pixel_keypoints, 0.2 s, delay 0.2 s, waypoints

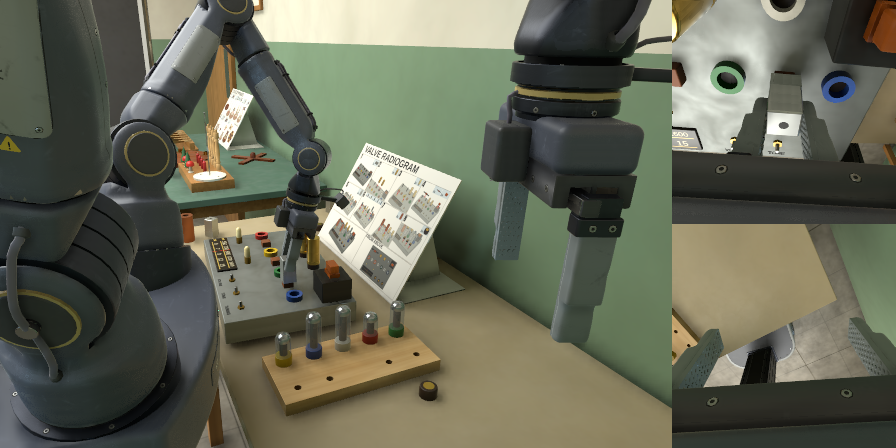R 146 40 362, -1 93 36, 1 36 -93, 110. L -99 78 1013, -24 93 26, 33 33 -88, 27. Base. Camera 538, 1 -94 -35

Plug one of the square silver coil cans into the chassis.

R724333500 L464473502454560506450549498 B500500500
